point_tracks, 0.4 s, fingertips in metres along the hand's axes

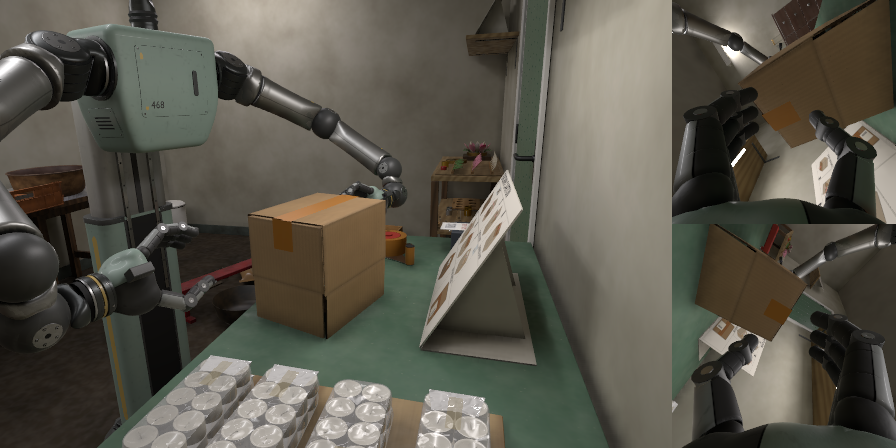R -227 59 703, 55 -23 80, -50 -86 10, 61, tips 0 -40 145, 23 38 147, 0 38 147, -23 38 147. L 43 -32 1117, -55 23 -80, 49 86 -9, 59, tips 0 39 145, 23 -38 147, 0 -38 147, -23 -38 146. Base. Camera 427, -3 -96 -26
0: (122.1, 285.5, 0.607)
1: (204.8, 281.9, 0.699)
2: (181.1, 237.9, 0.707)
3 thumb: (0.000, -0.040, 0.145)
4 index: (0.023, 0.038, 0.147)
5 middle: (0.000, 0.038, 0.147)
6 ring: (-0.023, 0.038, 0.147)
10: (374.8, 201.2, 1.213)
11: (359.9, 224.0, 1.114)
12: (344.3, 196.9, 1.121)
13 thumb: (0.000, 0.039, 0.145)
14 index: (0.023, -0.038, 0.147)
15 middle: (0.000, -0.038, 0.147)
16 ring: (-0.023, -0.038, 0.146)
base: (0.000, 0.000, 0.000)

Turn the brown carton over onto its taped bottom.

0: (176.3, 285.7, 0.673)
1: (245.4, 282.4, 0.765)
2: (223.3, 242.1, 0.773)
10: (374.3, 207.5, 1.189)
11: (359.0, 231.3, 1.090)
12: (343.0, 203.5, 1.097)
base: (0.000, 0.000, -0.001)
